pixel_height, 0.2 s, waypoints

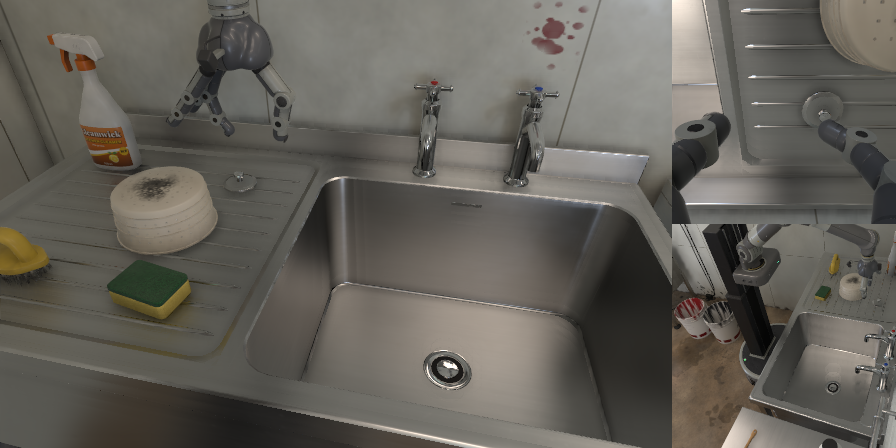R -152 301 710, 2 100 4, -96 0 28, 73, tips 0 -57 176, 30 124 158, 0 39 178, -30 124 158. Camera 734, -1 58 81, 100 1 0

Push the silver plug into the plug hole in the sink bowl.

R236144372503502500480t500517500i500501499m500496500r500501499
